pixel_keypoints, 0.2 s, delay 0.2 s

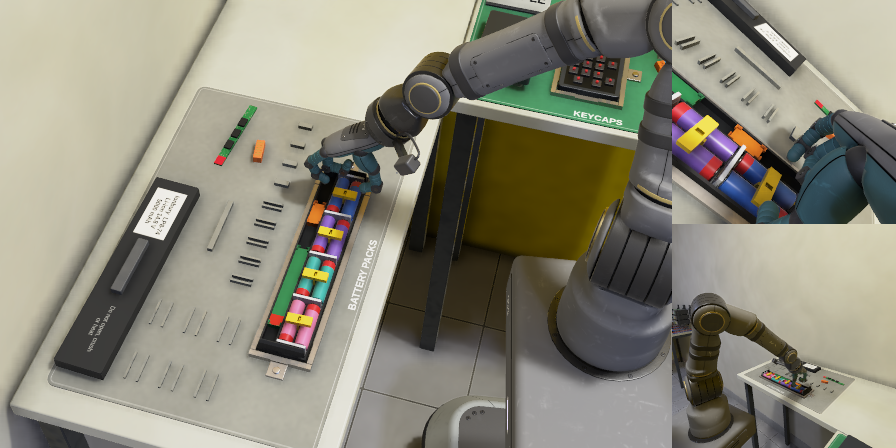R 11 -48 1313, -1 69 72, -95 -23 21, 26, tips 13 13 91, 13 66 92, 6 37 61. Base. Camera 1049, 1 -61 -80

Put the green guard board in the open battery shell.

R497326500508433502485425500t501510500i501493500m500500500 B500500500
